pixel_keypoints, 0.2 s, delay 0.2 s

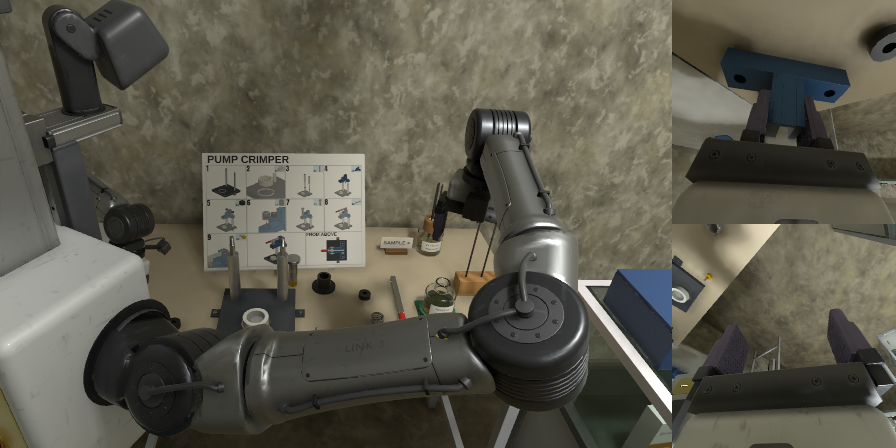R 216 23 761, -6 85 52, 90 27 -35, 94. L -457 157 1024, -22 92 33, 76 38 -53, 33. Base. Camera 763, 6 -85 -52

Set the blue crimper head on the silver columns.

R650418500 L300479464298562474293556456 B500500500
